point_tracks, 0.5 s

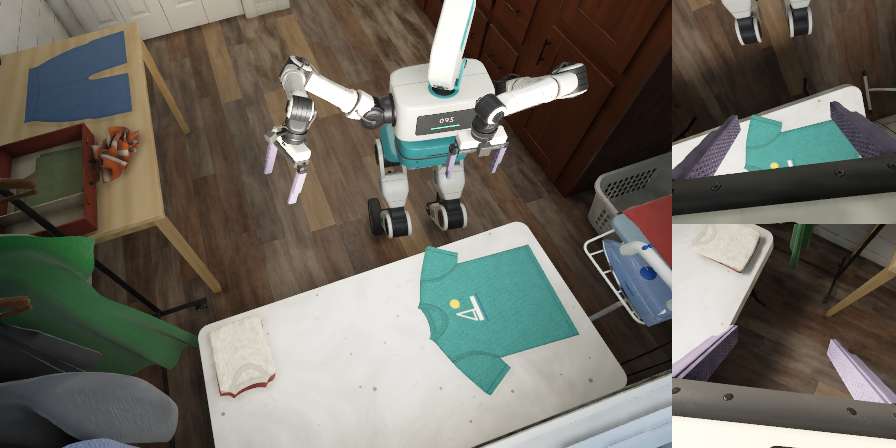R -167 -119 1269, -29 69 66, -58 -68 45, 128. L 417 -164 1319, 7 51 86, 99 -14 0, 128. Base. Camera 2115, -7 -51 -86
0: (287.7, 150.8, 1.189)
1: (292.3, 199.4, 1.236)
2: (266.6, 167.8, 1.303)
10: (477.8, 143.9, 1.216)
11: (493.1, 166.5, 1.319)
12: (445.9, 173.4, 1.319)
base: (0.000, 0.000, 0.000)

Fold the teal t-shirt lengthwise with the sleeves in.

0: (288.2, 151.1, 1.189)
1: (292.7, 199.6, 1.235)
2: (266.9, 167.9, 1.302)
10: (478.3, 144.3, 1.217)
11: (493.6, 166.8, 1.320)
12: (446.3, 173.6, 1.319)
base: (0.130, 0.006, 0.102)
